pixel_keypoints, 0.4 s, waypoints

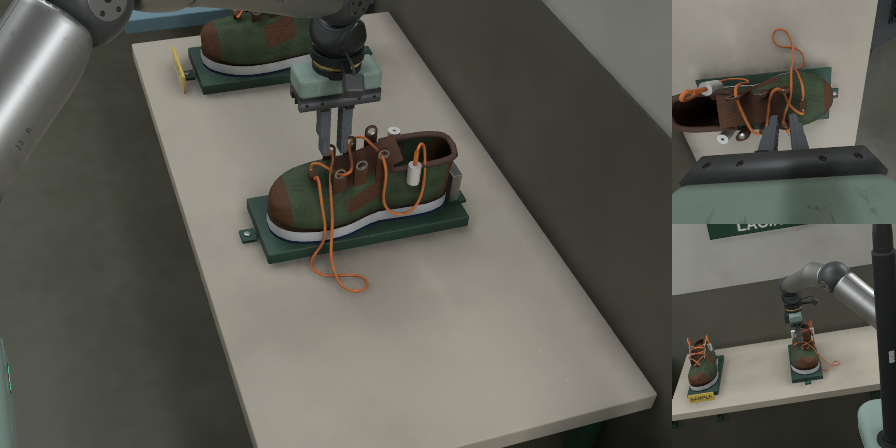R -4 -110 1285, -4 77 64, -95 17 -26, 15. Camera 932, 5 -73 -68

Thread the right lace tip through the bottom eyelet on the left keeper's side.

R492234513508352505476360503
